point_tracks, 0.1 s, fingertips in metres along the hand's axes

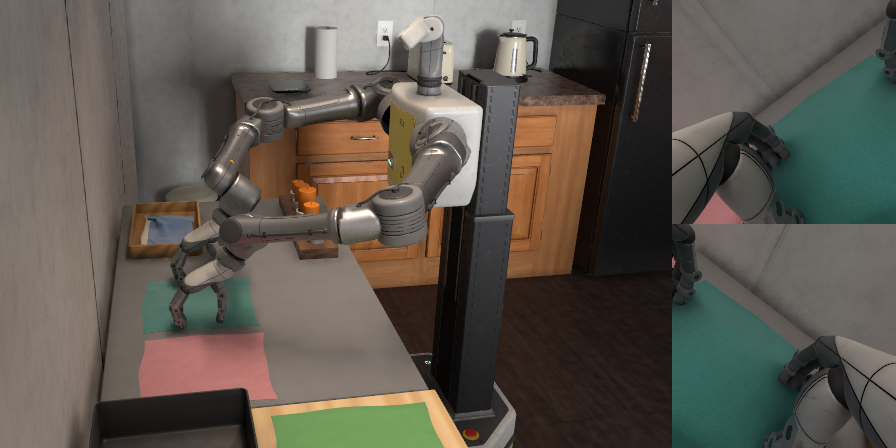R -333 132 1874, -4 93 38, -98 5 -22, 62, tips 12 12 134, 25 90 136, 7 90 135, -11 90 132. L -297 206 1694, -4 93 37, 98 -5 22, 62, tips 12 -12 134, 25 -90 135, 6 -90 135, -11 -91 131. Base. Camera 853, 3 -93 -38
0: (197.2, 231.6, 1.829)
1: (215.6, 275.9, 1.883)
2: (181.7, 278.0, 1.866)
3 thumb: (0.012, 0.012, 0.134)
4 index: (0.025, 0.090, 0.136)
5 middle: (0.007, 0.090, 0.135)
6 ring: (-0.011, 0.090, 0.132)
10: (198.8, 267.1, 1.650)
11: (219.1, 315.0, 1.703)
12: (181.6, 317.8, 1.685)
13 thumb: (0.012, -0.012, 0.134)
14 index: (0.025, -0.090, 0.135)
15 middle: (0.006, -0.090, 0.135)
16 ring: (-0.011, -0.091, 0.131)
base: (0.000, 0.000, 0.000)

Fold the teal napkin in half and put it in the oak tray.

0: (197.6, 233.1, 1.832)
1: (216.0, 277.2, 1.885)
2: (182.0, 279.4, 1.868)
10: (199.1, 268.5, 1.651)
11: (219.5, 316.3, 1.704)
12: (181.7, 319.1, 1.686)
13 thumb: (0.012, -0.011, 0.134)
14 index: (0.025, -0.091, 0.135)
16 ring: (-0.011, -0.090, 0.131)
